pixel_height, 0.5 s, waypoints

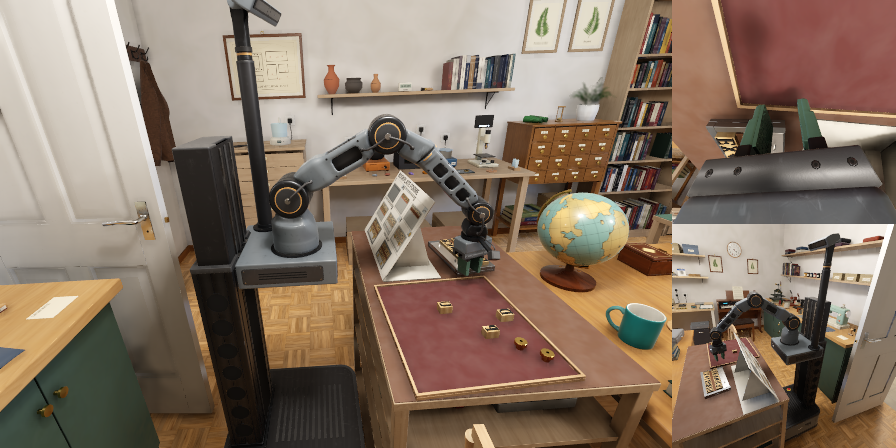R 390 512 863, 0 100 0, -93 0 -36, 34. Base. Camera 574, -1 38 93, 100 3 0

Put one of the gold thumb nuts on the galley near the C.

R504308062499473500500 B500500500
